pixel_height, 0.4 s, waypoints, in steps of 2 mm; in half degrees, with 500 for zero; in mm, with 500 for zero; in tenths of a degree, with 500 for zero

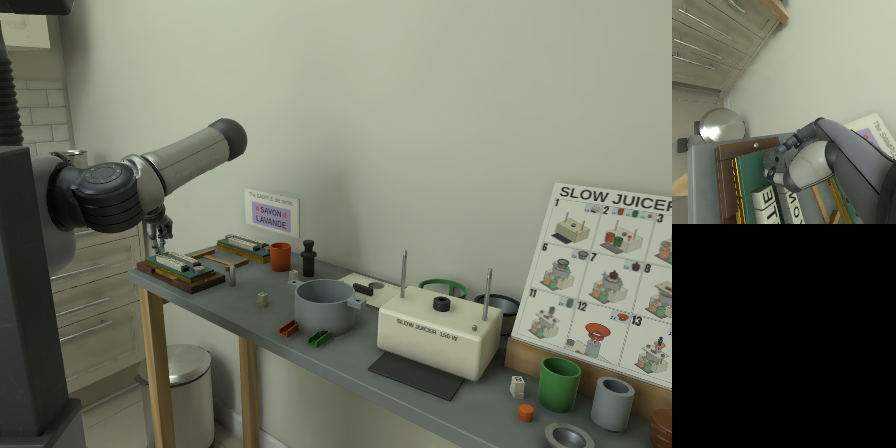R -475 432 1227, 0 100 0, 6 0 100, 12, tips 13 22 104, 12 55 105, 6 38 53, -8 36 47. Base. Camera 1331, 1 28 96, 100 -2 0

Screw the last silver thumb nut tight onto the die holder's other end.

R159248447500500500488t501511497i502489497m500500500r500500500 B500500500
